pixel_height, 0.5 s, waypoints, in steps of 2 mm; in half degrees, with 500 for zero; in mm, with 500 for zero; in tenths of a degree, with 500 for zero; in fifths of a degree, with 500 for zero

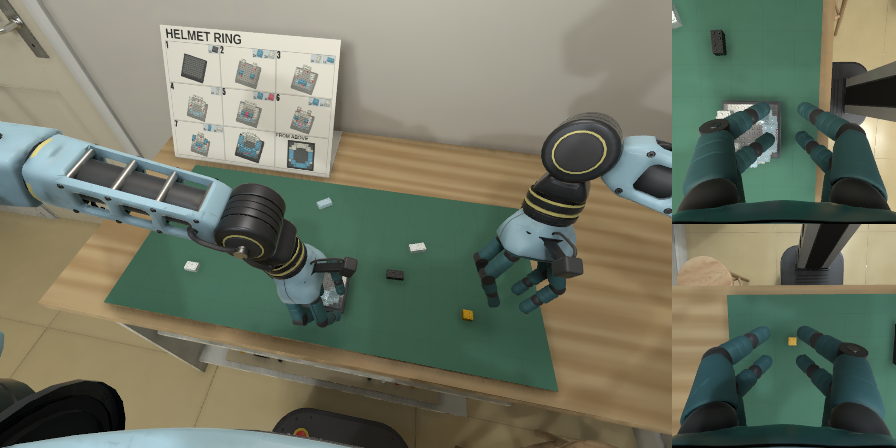R 252 424 188, -7 93 -36, -98 -1 19, 27, tips 19 -22 131, 19 21 131, -19 22 131, -19 -22 131. L -15 483 199, 36 93 -4, -18 3 -98, 27, tips 19 22 131, 19 -22 131, -19 -18 127, -19 21 131. Base. Head 10 53. Camera 1354, 0 80 60, 100 0 0

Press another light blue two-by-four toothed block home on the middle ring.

R505291465500500500501t500500500i500500500m500501500r500500500 L327299439496500499501t500500500i500499500m500491507r500501500 B500500500 E501500
